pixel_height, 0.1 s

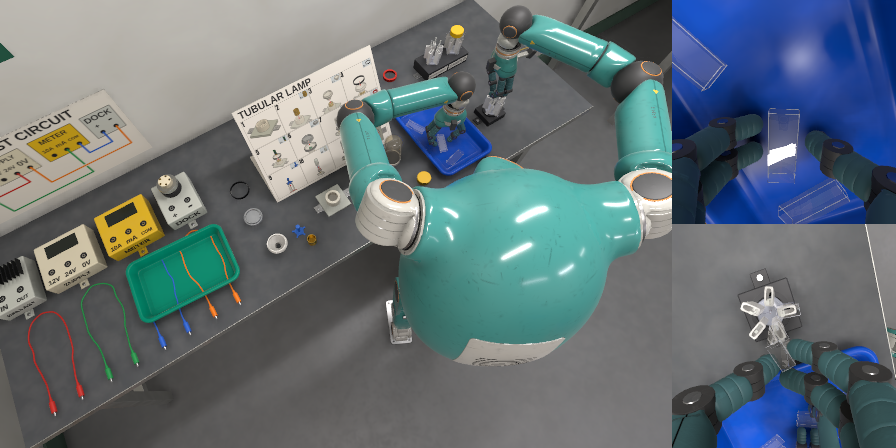R 424 934 807, 11 99 0, 27 -3 -96, 1, tips 0 -11 145, 12 10 147, -12 4 145. L 286 1054 726, -1 100 0, 100 1 9, 31, tips 0 25 145, 12 -24 147, -12 -23 147. Base. Camera 1074, -4 92 39, 100 5 0

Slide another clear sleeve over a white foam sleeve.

R494090138500500500499t500504498i500492497m500500501 L441138019500500500501t500500500i500500500m500499500
